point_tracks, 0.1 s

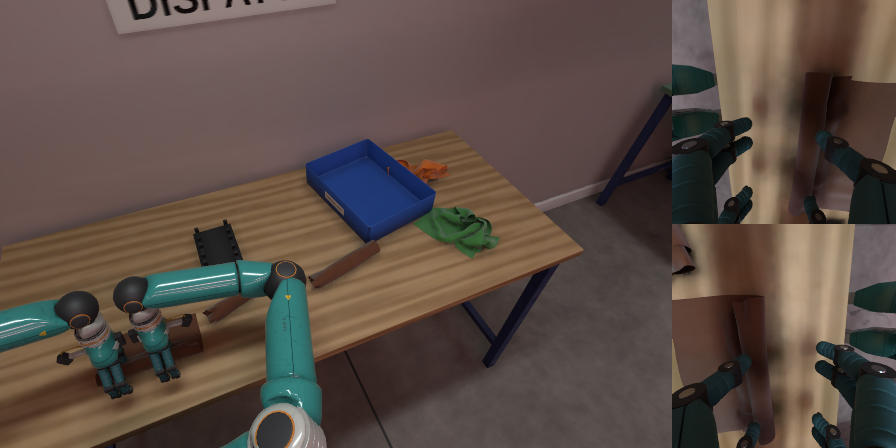R -391 316 964, 3 76 65, 38 59 -71, 70, tips 0 -45 145, 12 43 147, -12 42 147. L -486 342 938, 3 76 65, -39 -59 71, 69, tips 0 44 145, 12 -43 147, -12 -43 146. Base. Camera 977, 1 -69 -72
0: (151.5, 327.9, 0.886)
1: (166.5, 342.6, 0.996)
2: (170.1, 374.5, 0.932)
3: (0.000, -0.045, 0.145)
4: (0.012, 0.043, 0.147)
5: (-0.012, 0.042, 0.147)
10: (100.4, 342.9, 0.859)
11: (121.1, 356.8, 0.969)
12: (122.0, 390.1, 0.906)
13: (0.000, 0.044, 0.145)
14: (0.012, -0.043, 0.147)
15: (-0.012, -0.043, 0.146)
base: (0.000, 0.000, 0.000)

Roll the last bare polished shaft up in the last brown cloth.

0: (151.9, 325.6, 0.895)
1: (166.7, 340.4, 1.006)
2: (170.3, 371.8, 0.942)
5: (-0.012, 0.043, 0.147)
10: (101.4, 340.5, 0.869)
11: (121.8, 354.4, 0.978)
12: (122.7, 387.4, 0.915)
15: (-0.012, -0.042, 0.146)
